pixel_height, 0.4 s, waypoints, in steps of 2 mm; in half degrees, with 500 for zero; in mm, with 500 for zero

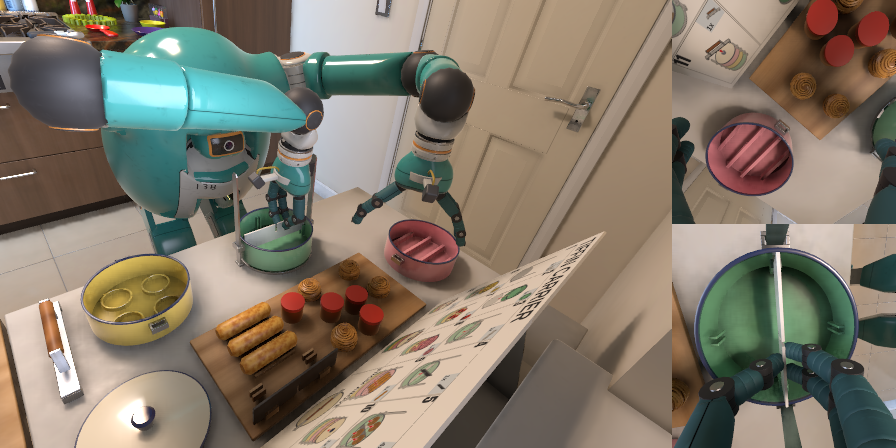R -54 416 586, -9 99 9, -65 -12 75, 0, tips 0 -7 144, 12 6 146, -12 6 146. L 171 353 504, 1 100 -1, -99 1 15, 126, tips 0 92 134, 12 -90 136, -12 -90 136. Camera 1283, 7 57 82, 99 -12 0

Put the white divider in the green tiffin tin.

R283226426t500529480i500475485m500475485 L407230465i500500500m500500500
